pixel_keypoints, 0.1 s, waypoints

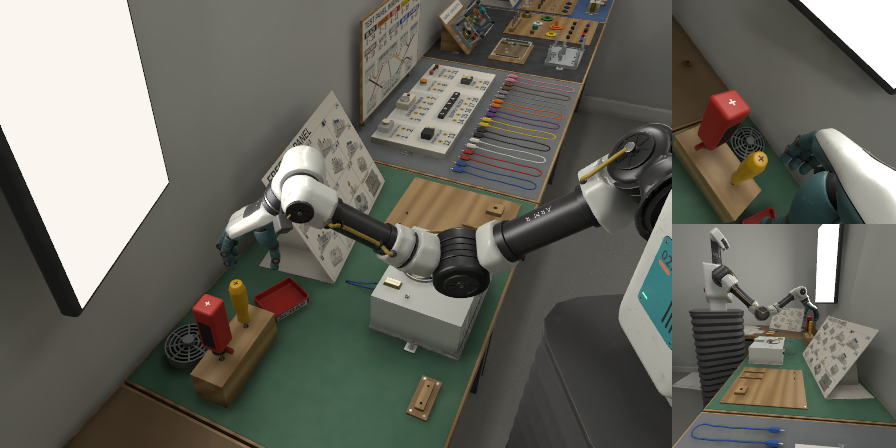R -154 72 1032, 3 77 64, -100 -4 9, 64, tips 15 7 125, 21 86 126, 4 86 125, -12 87 122, -28 89 109. Base. Camera 927, -3 -76 -64

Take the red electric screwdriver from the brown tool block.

R376488417412575418365562431t500500500i500500499m500501500r500501500l500500500 B501500500
